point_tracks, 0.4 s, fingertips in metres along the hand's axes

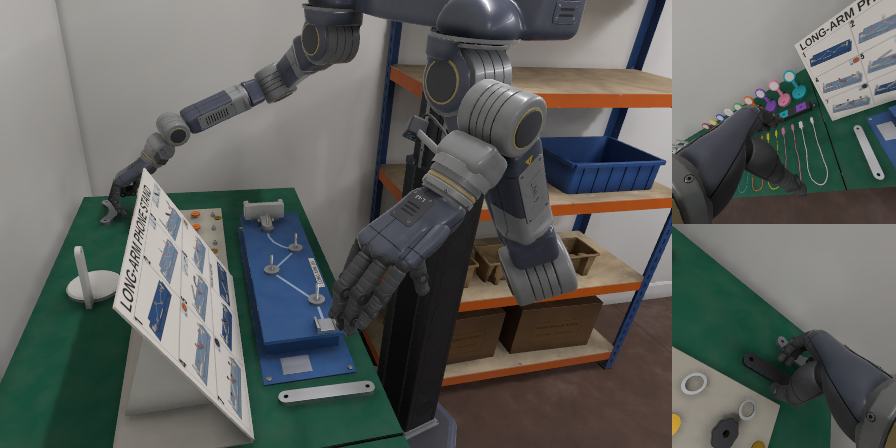R -521 -38 1249, -6 88 46, -96 7 -27, 36, tips 15 21 124, 23 72 125, 6 72 125, -10 41 66, -21 39 59. L 54 86 558, -6 88 47, 87 -19 46, 96, tips 15 12 123, 21 -106 124, 4 -106 125, -13 -107 122, -28 -104 102. Base. Camera 613, 6 -88 -47
0: (127.0, 164.8, 1.193)
1: (144.7, 207.7, 1.256)
2: (121.6, 209.1, 1.241)
3 thumb: (0.015, 0.021, 0.124)
4 index: (0.023, 0.072, 0.125)
5 middle: (0.006, 0.072, 0.125)
6 ring: (-0.010, 0.041, 0.066)
7 little: (-0.021, 0.039, 0.059)
10: (393.6, 204.2, 0.502)
11: (420.8, 285.4, 0.585)
12: (338.1, 311.3, 0.532)
13 thumb: (0.015, 0.012, 0.123)
14 index: (0.021, -0.106, 0.124)
15 middle: (0.004, -0.106, 0.125)
16 ring: (-0.013, -0.107, 0.122)
17 little: (-0.028, -0.104, 0.102)
base: (0.000, 0.000, 0.000)

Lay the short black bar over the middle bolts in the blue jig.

0: (127.9, 170.1, 1.200)
1: (145.5, 212.6, 1.263)
2: (122.4, 214.0, 1.248)
7 little: (-0.021, 0.039, 0.060)
